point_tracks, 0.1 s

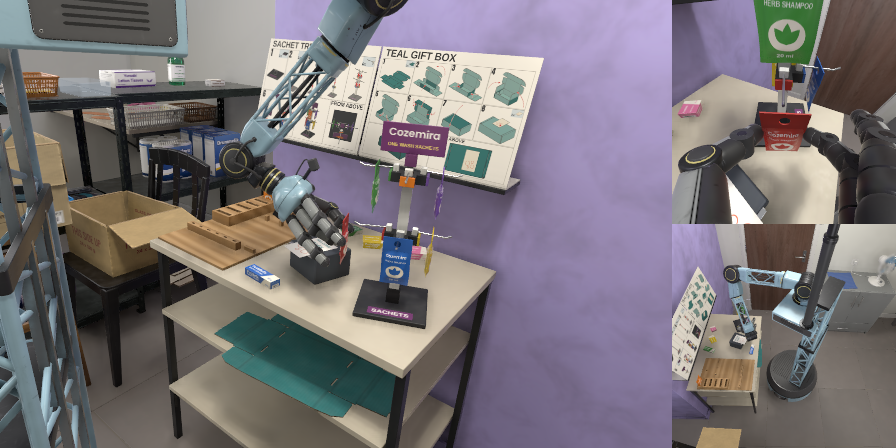R 11 19 1004, 80 60 0, -26 34 -91, 53, tips 0 -40 175, 30 96 176, 0 36 178, -30 94 177. Base. Camera 552, 7 -93 -37
0: (297.1, 199.5, 1.005)
1: (343.6, 226.0, 1.037)
2: (335.6, 237.4, 0.972)
3: (0.000, -0.040, 0.175)
4: (0.030, 0.096, 0.176)
5: (0.000, 0.036, 0.178)
6: (-0.030, 0.094, 0.177)
base: (0.000, 0.000, 0.000)

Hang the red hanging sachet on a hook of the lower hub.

0: (303.3, 197.9, 1.003)
1: (348.9, 225.6, 1.029)
2: (342.8, 234.6, 0.976)
3: (0.000, -0.035, 0.175)
5: (0.000, 0.029, 0.176)
